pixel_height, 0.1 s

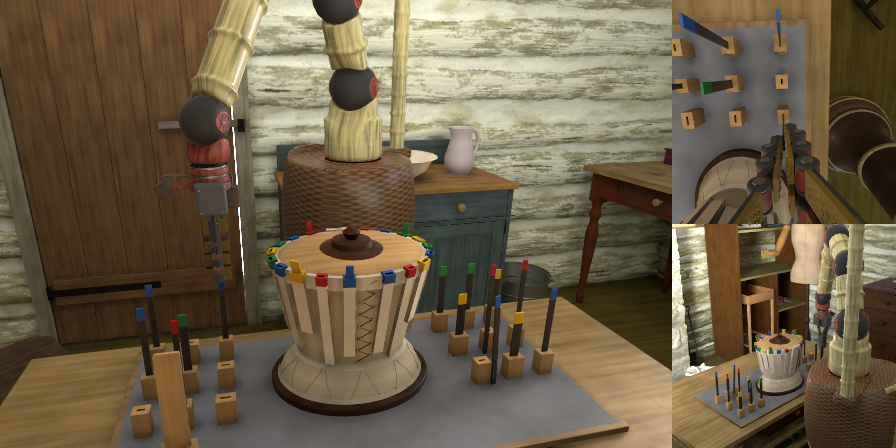R -218 356 783, 0 100 1, -22 -1 97, 2. Base. Camera 551, 0 32 95, 100 0 0

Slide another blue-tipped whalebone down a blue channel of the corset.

R218273194500500500498 B500500500
